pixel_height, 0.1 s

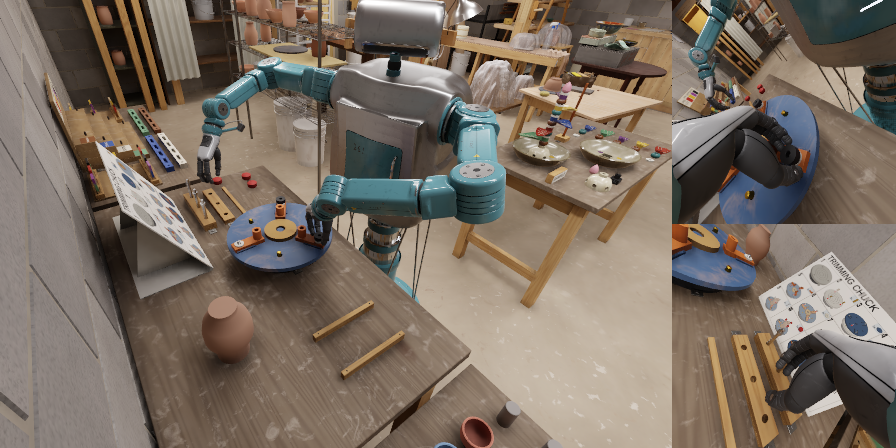R -400 594 1020, 0 100 0, -30 0 -95, 35, tips 15 22 124, 24 72 125, 6 71 126. L -25 589 711, 0 100 0, 48 0 -88, 34, tips 16 -23 124, 24 -72 125, 7 -71 125. Base. Camera 706, 2 61 79, 100 -3 0

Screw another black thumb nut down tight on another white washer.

R212175112t500499500i500500500m500500500 L319234117500500500499t499499500i500500500m500501500
